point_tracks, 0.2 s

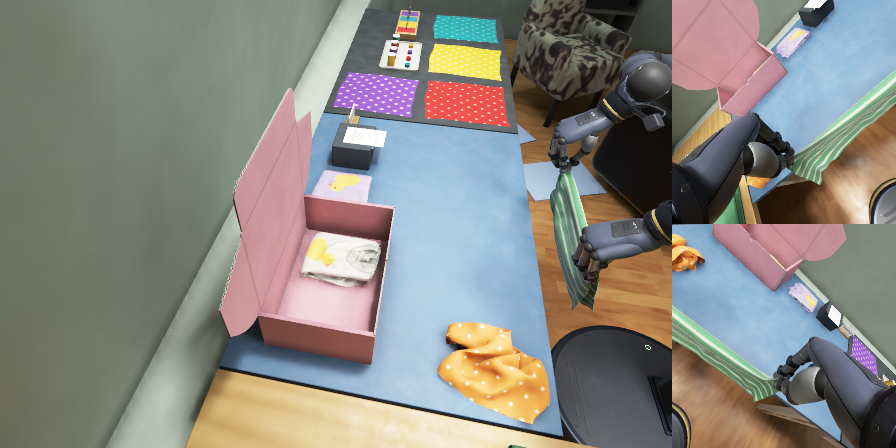R 526 -133 961, 11 69 72, -99 -1 16, 0, tips 17 41 124, 22 52 126, 8 50 125, -13 47 122, -27 48 109. L 469 78 768, 11 70 70, 94 17 -31, 0, tips 15 -41 125, 22 -52 126, 2 -47 124, -13 -47 122, -28 -49 109. Base. Camera 1588, -1 -68 -73
0: (580.7, 119.8, 0.875)
1: (569.1, 165.0, 0.960)
2: (559.7, 165.1, 0.963)
3: (0.017, 0.041, 0.124)
4: (0.022, 0.052, 0.126)
5: (0.008, 0.050, 0.125)
6: (-0.013, 0.047, 0.122)
7: (-0.027, 0.048, 0.109)
10: (614.8, 219.2, 0.683)
11: (597.1, 266.7, 0.765)
12: (584.8, 264.5, 0.771)
13: (0.015, -0.041, 0.125)
14: (0.022, -0.052, 0.126)
15: (0.002, -0.047, 0.124)
16: (-0.013, -0.047, 0.122)
17: (-0.028, -0.049, 0.109)
base: (0.000, 0.000, 0.000)

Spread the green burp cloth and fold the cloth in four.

0: (578.9, 120.2, 0.877)
1: (567.7, 165.3, 0.961)
2: (558.3, 165.4, 0.964)
3: (0.020, 0.076, 0.104)
4: (0.018, 0.027, 0.114)
5: (0.005, 0.040, 0.119)
10: (612.3, 219.7, 0.684)
11: (595.2, 267.1, 0.766)
12: (583.0, 264.9, 0.772)
13: (0.020, -0.080, 0.102)
14: (0.018, -0.027, 0.114)
15: (0.005, -0.040, 0.120)
base: (-0.012, 0.000, 0.000)
